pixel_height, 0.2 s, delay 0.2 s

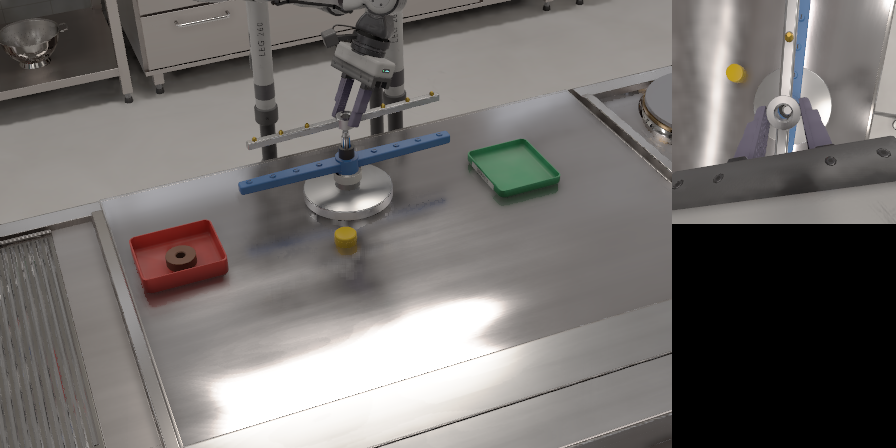R -23 978 1632, -34 90 -28, -64 0 77, 35. Camera 1152, -3 60 80, 100 4 0

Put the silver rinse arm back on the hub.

R345117167500500500488
